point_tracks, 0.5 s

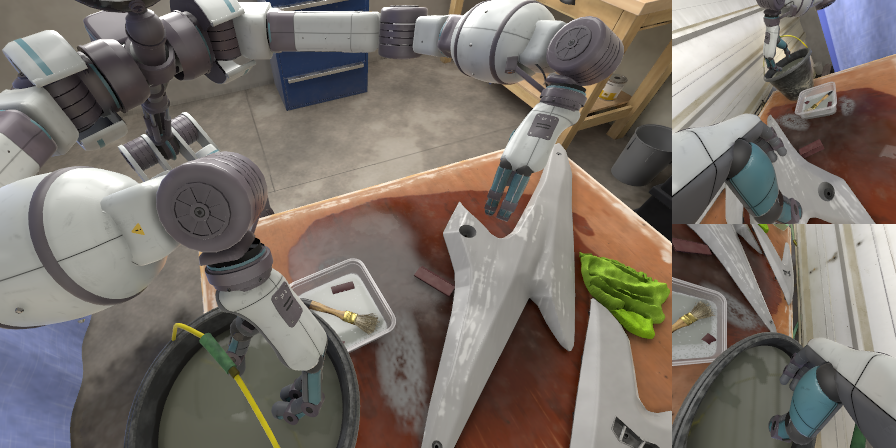R -93 200 427, -40 79 47, 87 49 -9, 53, tips 22 21 153, 30 94 154, 6 95 154. L 324 -60 646, 5 64 77, 53 -67 52, 74, tips 21 -10 153, 30 -105 154, 6 -105 155. Camera 668, -6 -62 -78
0: (294.2, 317.8, 0.371)
1: (238.1, 364.4, 0.430)
2: (286.2, 394.9, 0.423)
3: (0.022, 0.021, 0.153)
4: (0.030, 0.094, 0.154)
5: (0.006, 0.095, 0.154)
10: (526.6, 140.6, 0.554)
11: (508.5, 177.5, 0.671)
12: (495.3, 207.6, 0.621)
13: (0.021, -0.010, 0.153)
14: (0.030, -0.105, 0.154)
15: (0.006, -0.105, 0.155)

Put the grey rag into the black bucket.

0: (330.2, 259.0, 0.338)
1: (264.0, 318.1, 0.397)
2: (316.6, 350.4, 0.391)
3: (0.021, 0.021, 0.153)
4: (0.030, 0.095, 0.154)
10: (526.7, 140.7, 0.554)
11: (508.6, 177.6, 0.671)
12: (495.3, 207.8, 0.621)
